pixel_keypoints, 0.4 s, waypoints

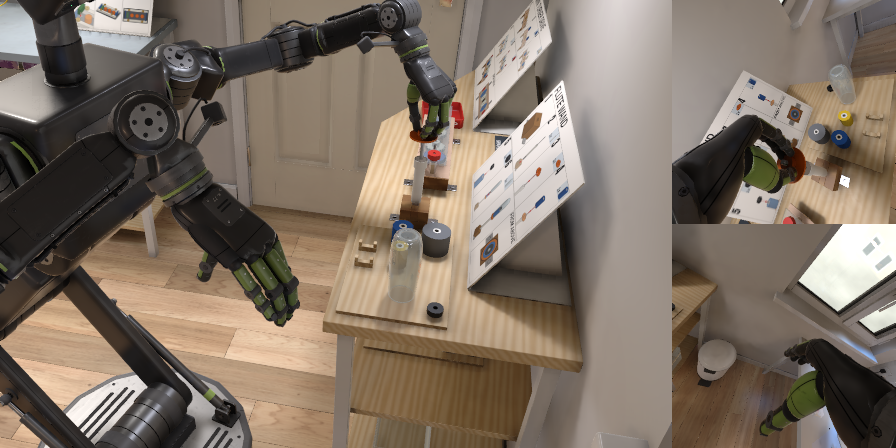R -105 75 771, -3 81 59, 91 27 -32, 96, tips 15 -12 123, 21 106 124, 4 106 125, -13 107 122, -28 104 102. L 174 -185 1282, 0 79 62, -62 -48 62, 14, tips 15 -26 125, 24 -53 124, 6 -57 125, -10 -43 56, -22 -41 51. Base. Camera 1623, 3 -81 -59

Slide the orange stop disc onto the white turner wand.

R405469500369572500453616500 L589310525581387519588393526t499484496i499503500m500511495r500500499l501501501
